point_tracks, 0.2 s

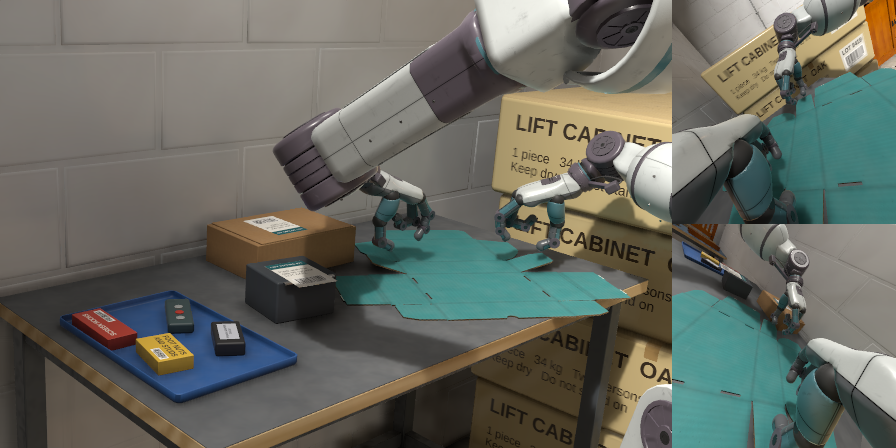R 392 40 1835, -24 91 35, -96 -27 4, 35, tips 22 20 140, 23 96 141, 9 54 93. L 139 38 1790, 7 93 37, -81 28 -52, 35, tips 22 -20 140, 23 -96 141, 8 -54 93. Base. Camera 571, 6 -96 -27
0: (540.2, 189.5, 1.794)
1: (534.3, 245.7, 1.834)
2: (509.1, 238.5, 1.837)
3: (0.022, 0.020, 0.140)
4: (0.023, 0.096, 0.141)
5: (0.009, 0.054, 0.093)
10: (400.2, 186.3, 1.745)
11: (392.7, 245.2, 1.776)
12: (413.1, 237.6, 1.804)
13: (0.022, -0.020, 0.140)
14: (0.023, -0.096, 0.141)
15: (0.008, -0.054, 0.093)
base: (0.000, 0.000, 0.000)

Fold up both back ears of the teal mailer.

0: (558.8, 194.0, 1.801)
1: (552.0, 249.7, 1.842)
2: (527.4, 243.6, 1.837)
10: (388.0, 186.5, 1.736)
11: (380.5, 245.8, 1.766)
12: (403.4, 239.4, 1.788)
13: (0.023, -0.020, 0.140)
